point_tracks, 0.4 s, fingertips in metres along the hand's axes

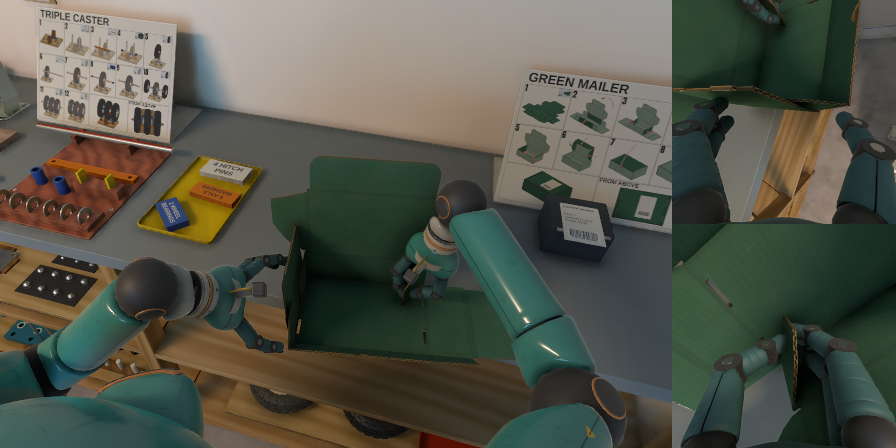R 140 124 834, -18 66 73, -78 -55 30, 0, tips 0 -3 141, 12 10 147, -12 8 145. L -96 128 732, 55 22 80, 2 96 -27, 118, tips 0 68 145, 12 -68 146, -12 -65 147. Base. Camera 1551, 2 -73 -68
0: (433.6, 250.6, 0.746)
1: (415.8, 293.7, 0.831)
2: (406.8, 287.2, 0.837)
3 thumb: (0.000, -0.003, 0.141)
4 index: (0.012, 0.010, 0.147)
5 middle: (-0.012, 0.008, 0.145)
10: (219.0, 295.8, 0.635)
11: (274.7, 346.6, 0.713)
12: (276.0, 260.3, 0.751)
13 thumb: (0.000, 0.068, 0.145)
14 index: (0.012, -0.068, 0.146)
15 middle: (-0.012, -0.065, 0.147)
base: (0.000, 0.000, 0.000)

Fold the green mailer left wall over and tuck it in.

0: (431.2, 256.9, 0.758)
1: (414.2, 300.4, 0.840)
2: (405.2, 294.0, 0.847)
3 thumb: (0.000, 0.020, 0.127)
4 index: (0.012, -0.016, 0.133)
5 middle: (-0.012, -0.016, 0.134)
10: (216.7, 306.0, 0.629)
11: (273.3, 358.6, 0.702)
12: (275.5, 272.4, 0.745)
13 thumb: (0.000, 0.067, 0.145)
14 index: (0.012, -0.066, 0.146)
15 middle: (-0.012, -0.066, 0.147)
